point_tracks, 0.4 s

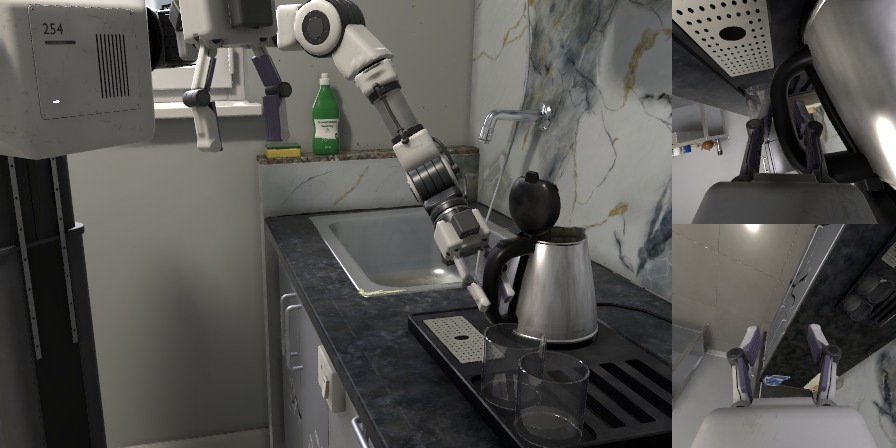R -85 -83 599, 10 97 21, 77 -21 60, 61. L 236 106 960, 35 81 -47, 94 -32 15, 29. Camera 470, -1 -96 -27
0: (226.0, -1.8, 0.575)
1: (204.4, 138.7, 0.575)
2: (279.1, 128.0, 0.624)
10: (457.8, 228.5, 1.016)
11: (508.1, 288.7, 0.963)
12: (478.6, 299.7, 0.956)

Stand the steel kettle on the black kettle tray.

0: (224.2, -2.7, 0.575)
1: (202.8, 137.9, 0.575)
2: (277.6, 127.2, 0.624)
10: (459.2, 227.9, 1.015)
11: (514.0, 286.5, 0.963)
12: (475.5, 300.8, 0.954)
